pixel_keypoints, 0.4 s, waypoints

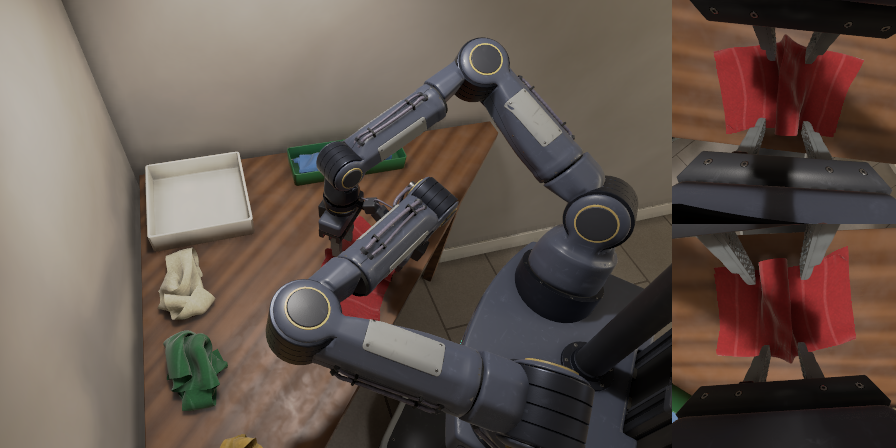R 14 42 1015, 3 65 76, -45 69 -57, 39. L 105 80 986, -25 52 82, 45 -68 57, 52. Base. Camera 889, 4 -62 -78

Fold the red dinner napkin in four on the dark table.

R505472500516504511495554489 L571513500559530508539583492 B500500500
